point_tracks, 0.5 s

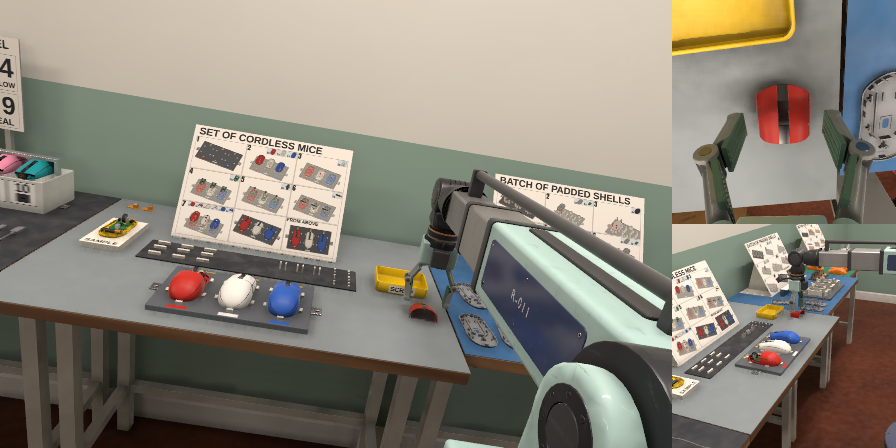R 193 159 978, -16 93 33, 98 20 -8, 70. Camera 1275, 16 -93 -33
0: (438.8, 246.0, 0.938)
1: (404.6, 293.1, 0.981)
2: (446.5, 302.0, 0.974)

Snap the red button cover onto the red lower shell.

0: (435.9, 257.2, 0.947)
1: (408.3, 304.7, 0.988)
2: (437.4, 310.9, 0.984)
